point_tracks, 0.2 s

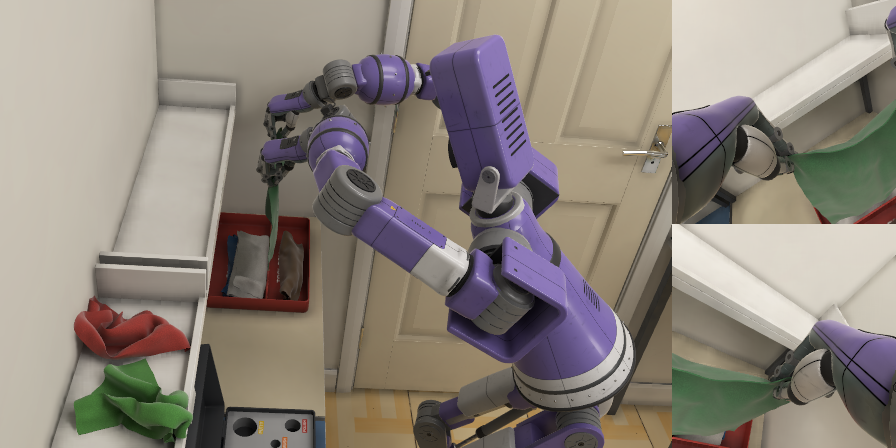R -143 -204 1884, -25 74 62, -95 -32 -1, 0, tips 14 39 125, 24 49 125, 5 50 127, -10 43 56. L -137 -97 1722, -25 69 68, 96 26 9, 0, tips 14 -41 125, 25 -49 125, 7 -49 126, -10 -43 56. Base. Camera 1305, 9 -80 -59
0: (286.0, 94.9, 1.809)
1: (279.2, 138.6, 1.884)
2: (271.2, 135.9, 1.884)
3: (0.014, 0.039, 0.125)
4: (0.024, 0.049, 0.125)
5: (0.005, 0.050, 0.127)
6: (-0.010, 0.043, 0.056)
10: (283.5, 136.1, 1.641)
11: (276.4, 179.5, 1.723)
12: (267.5, 177.0, 1.721)
13: (0.014, -0.041, 0.125)
14: (0.025, -0.049, 0.125)
15: (0.007, -0.049, 0.126)
16: (-0.010, -0.043, 0.056)
base: (0.000, 0.000, 0.000)

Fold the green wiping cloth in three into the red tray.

0: (285.8, 93.6, 1.812)
1: (279.4, 136.0, 1.891)
2: (271.5, 133.3, 1.891)
3: (0.017, 0.061, 0.117)
4: (0.020, 0.040, 0.122)
5: (0.005, 0.038, 0.120)
10: (283.3, 136.6, 1.646)
11: (276.5, 179.3, 1.729)
12: (267.7, 176.8, 1.728)
13: (0.017, -0.061, 0.117)
14: (0.021, -0.040, 0.122)
15: (0.005, -0.040, 0.121)
16: (-0.010, -0.042, 0.056)
